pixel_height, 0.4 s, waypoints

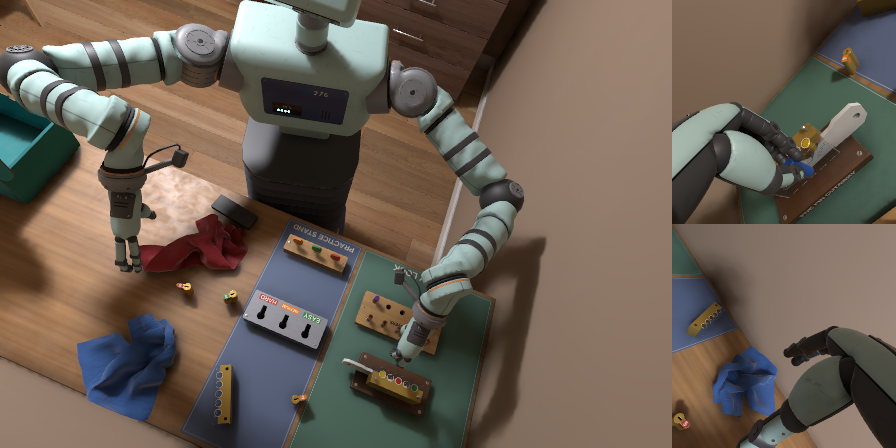R -248 675 292, 0 100 0, -9 0 -100, 81, tips 13 -10 103, 18 89 104, 3 90 105. L 236 845 152, 0 100 1, 36 -1 93, 3, tips 13 -31 104, 20 -45 105, 5 -49 106. Base. Camera 975, 11 89 45, 99 -12 0

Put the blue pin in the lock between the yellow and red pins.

R142239300500500500500 L395374117499500500497t500489496i499504498m500508496 B500500500
